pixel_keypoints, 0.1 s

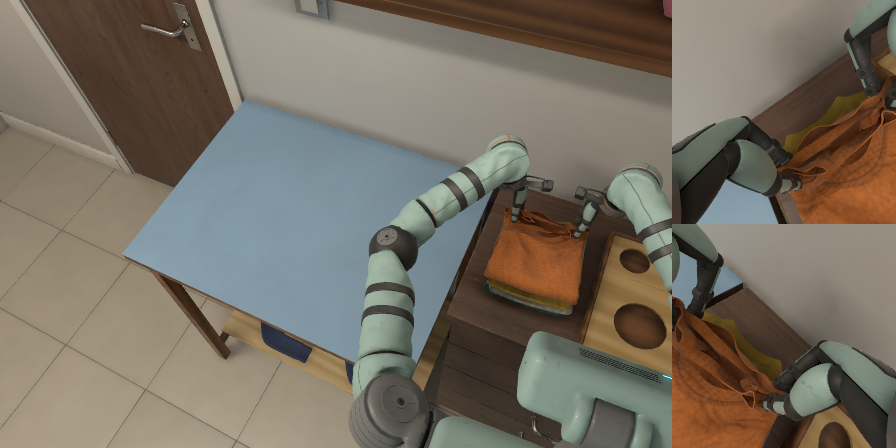R 520 12 1168, -25 76 60, 35 -51 79, 2, tips 14 25 106, 20 39 105, 4 41 105. L 401 -22 1204, 12 86 50, -41 50 -77, 2, tips 9 -25 106, 18 -39 104, 5 -42 107. Base. Camera 1125, -10 -55 -83

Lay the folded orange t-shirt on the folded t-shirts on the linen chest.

R769442503739511506739505502t499512496i498500499m499504499 L682412504678488506679483502t505488496i499498500m499499497 B500500500
